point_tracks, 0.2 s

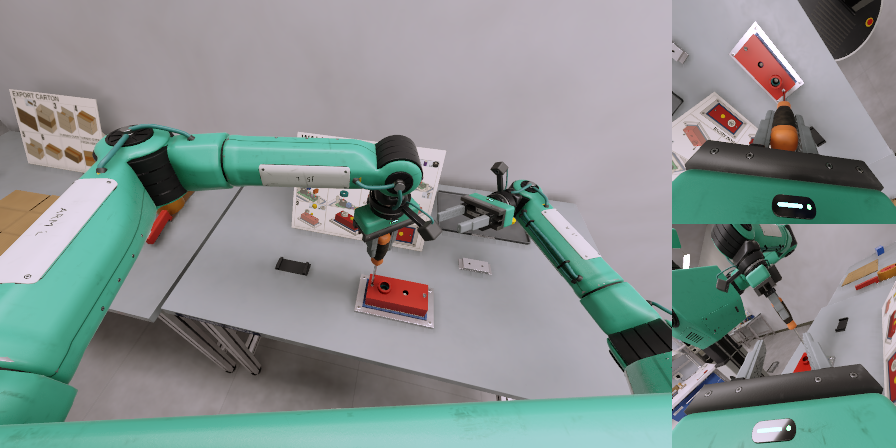R 265 -6 616, -92 28 -27, -36 -38 85, 55. L 91 49 568, 0 66 75, -90 32 -28, 29. Base. Head -2 49. Camera 684, 0 -66 -75
0: (491.9, 206.8, 0.648)
1: (464.0, 227.1, 0.584)
2: (439.9, 214.6, 0.649)
10: (386.6, 206.0, 0.477)
11: (368.4, 250.5, 0.561)
12: (388.4, 242.4, 0.574)
base: (0.000, 0.000, 0.000)
head: (-0.040, 0.849)

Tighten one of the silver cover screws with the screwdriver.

0: (491.9, 206.8, 0.648)
1: (463.9, 227.2, 0.584)
2: (439.8, 214.6, 0.648)
10: (386.8, 205.7, 0.478)
11: (376.2, 249.4, 0.563)
12: (380.9, 243.1, 0.573)
head: (-0.041, 0.849)
